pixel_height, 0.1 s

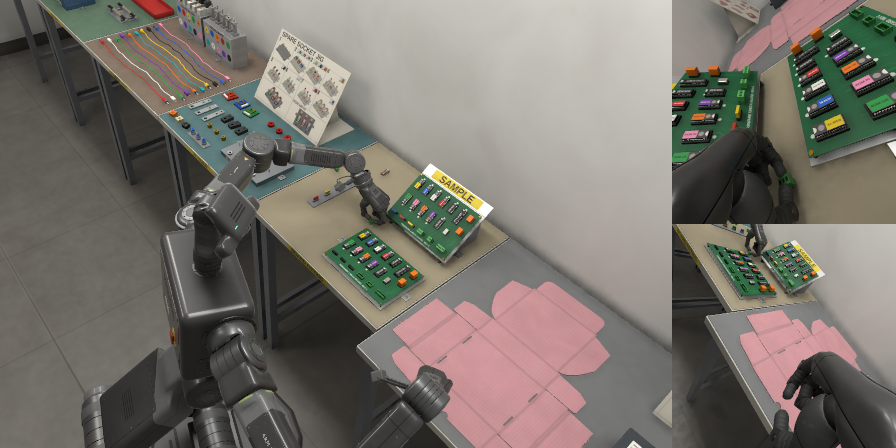R 249 1194 650, 0 100 0, 40 0 91, 5, tips 18 32 107, 18 61 108, 7 44 75, -10 40 66, -21 39 59. L 188 1340 1365, 0 100 0, -82 0 57, 2, tips 18 -34 106, 19 -58 108, 6 -44 67, -9 -40 60, -21 -39 54. Base. Camera 1346, 3 70 71, 100 -5 0

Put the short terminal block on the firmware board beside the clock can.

R419398152500500500501t500500500i500500500m499499500r500499501l500500500 L372220010500500500498t500498499i500503499m500500498r499499499l500500499 B500500500
